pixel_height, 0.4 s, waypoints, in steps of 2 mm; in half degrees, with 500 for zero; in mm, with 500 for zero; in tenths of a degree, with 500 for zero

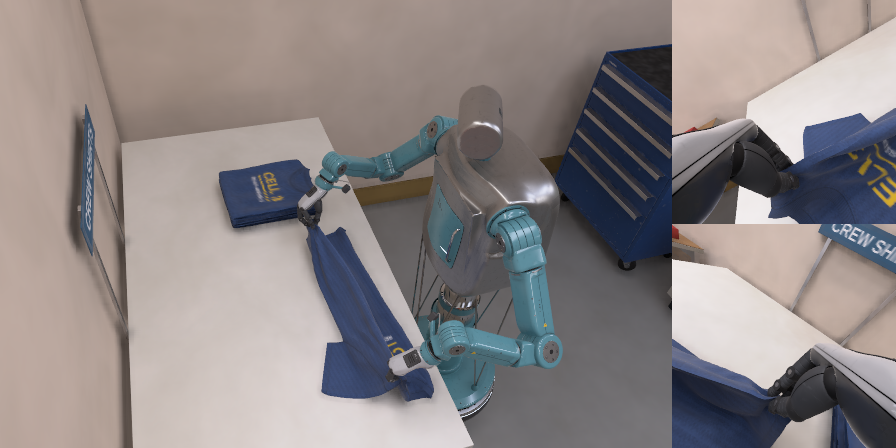R -32 1329 1357, 9 97 -21, -92 0 -38, 0, tips 14 34 125, 25 45 124, 4 50 125. L 211 1330 799, -9 97 21, 92 0 38, 0, tips 14 -34 125, 19 -49 125, 4 -49 126. Base. Camera 2258, 3 70 72, 100 -4 0

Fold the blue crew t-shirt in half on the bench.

R318216478494500497500t503524491i495491496m501494497 L403365477507501503500t504476492i500514494m501507496
